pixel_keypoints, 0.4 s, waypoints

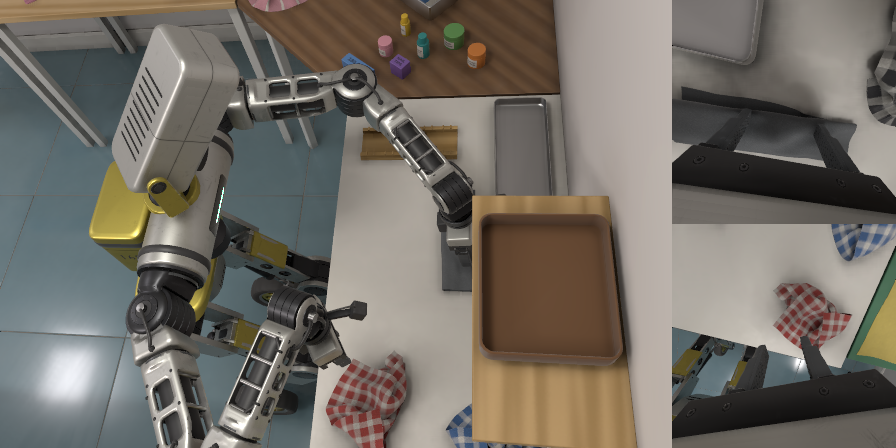R 4 225 1095, 34 45 82, 37 74 -56, 45. L 280 37 1292, 31 45 84, -11 89 -44, 88. Base. Camera 1222, -17 -45 -88

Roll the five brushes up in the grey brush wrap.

R477652500494660500508706500 L629487499636560499636492499 B500500500
